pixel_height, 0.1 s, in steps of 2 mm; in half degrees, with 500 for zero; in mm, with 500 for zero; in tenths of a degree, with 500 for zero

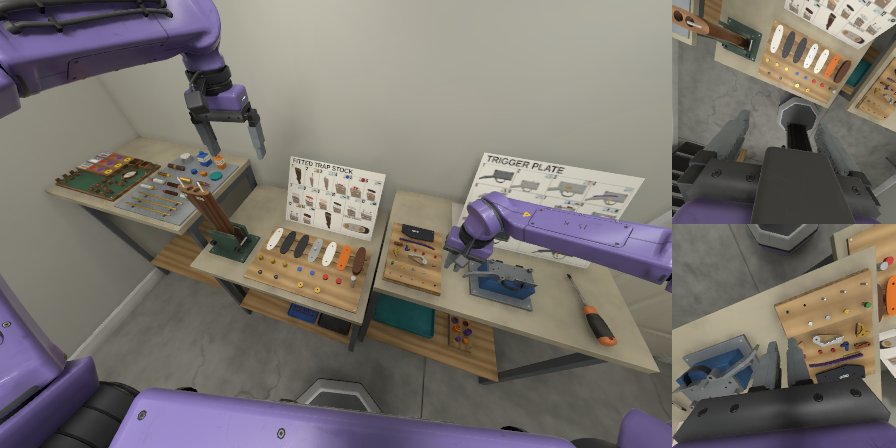R 327 556 319, 1 100 0, -88 1 47, 14. L -215 272 440, 0 100 0, 100 0 -9, 94. Base. Camera 1529, 0 77 64, 100 0 0

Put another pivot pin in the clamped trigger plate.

R427266475500479501500 L236149628500500500500 B500500500
